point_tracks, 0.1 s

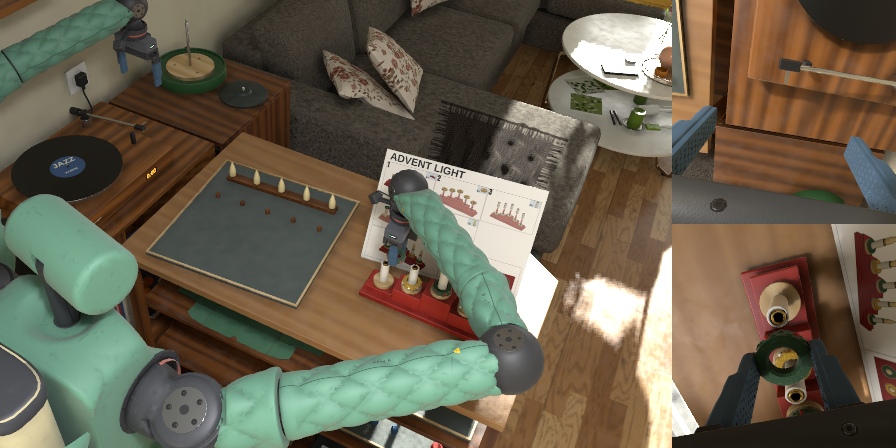R 149 73 1702, -6 73 68, 45 -59 67, 43. L -546 -417 1956, -6 73 68, -87 -37 32, 110. Camera 1361, 6 -73 -69
0: (402.3, 216.9, 1.620)
1: (390.9, 261.2, 1.681)
2: (401.2, 245.1, 1.723)
10: (134.0, 34.8, 1.874)
11: (121.8, 66.9, 1.977)
12: (158.2, 81.0, 1.935)

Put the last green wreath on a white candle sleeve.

0: (397.2, 217.2, 1.628)
1: (386.9, 260.0, 1.692)
2: (395.6, 246.5, 1.728)
10: (134.1, 34.8, 1.874)
11: (121.8, 66.9, 1.977)
12: (158.2, 81.1, 1.935)
